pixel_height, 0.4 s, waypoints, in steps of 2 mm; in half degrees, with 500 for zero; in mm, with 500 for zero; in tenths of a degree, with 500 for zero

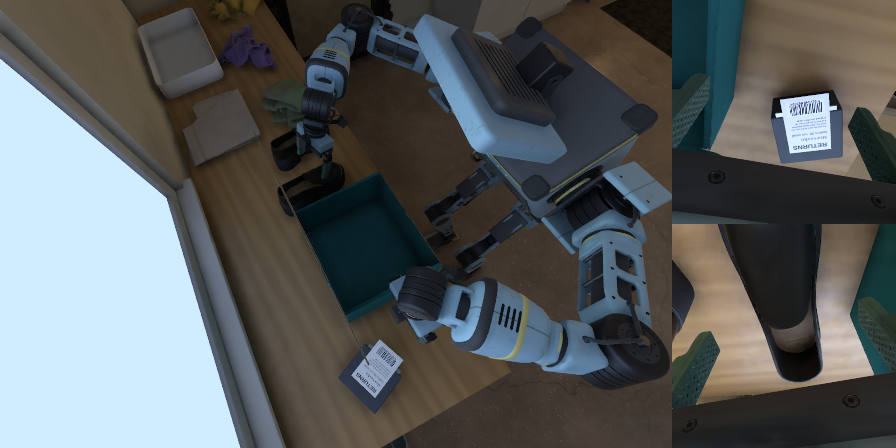R -149 815 577, -21 96 -16, 64 1 -77, 110. L 91 745 111, 0 100 0, 45 0 -89, 110. Base. Camera 1755, -9 91 41, 100 9 0

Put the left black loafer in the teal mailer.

R307187417 L407312505 B500500500
